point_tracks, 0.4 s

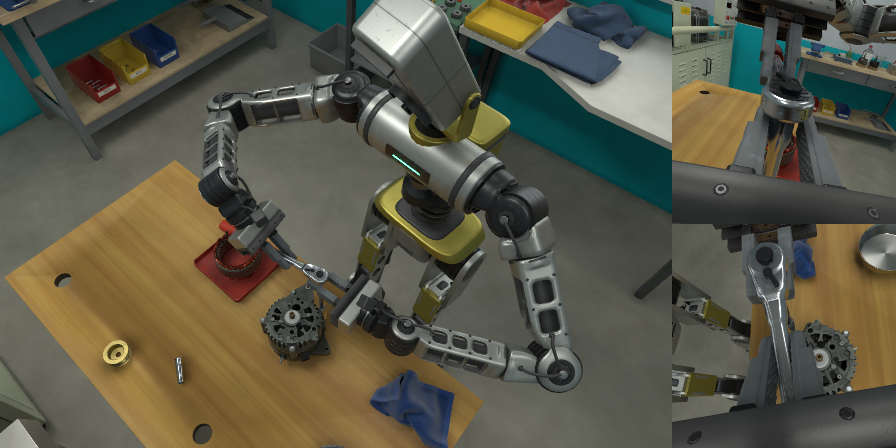R -102 76 990, 59 71 39, -52 70 -48, 13. L -38 115 988, -80 -49 35, 60 -65 46, 24. Base. Camera 1176, 0 -58 -82
0: (248.4, 218.5, 0.943)
1: (290.8, 253.3, 0.998)
2: (281.8, 264.9, 0.982)
10: (363.9, 309.6, 0.947)
11: (323.3, 270.4, 0.998)
12: (310.3, 285.2, 0.978)
base: (0.000, 0.000, 0.000)

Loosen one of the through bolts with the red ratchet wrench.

0: (249.7, 218.3, 0.945)
1: (291.6, 252.6, 1.000)
2: (287.0, 259.9, 0.990)
10: (358.4, 310.6, 0.946)
11: (318.2, 271.2, 0.997)
12: (305.4, 285.6, 0.978)
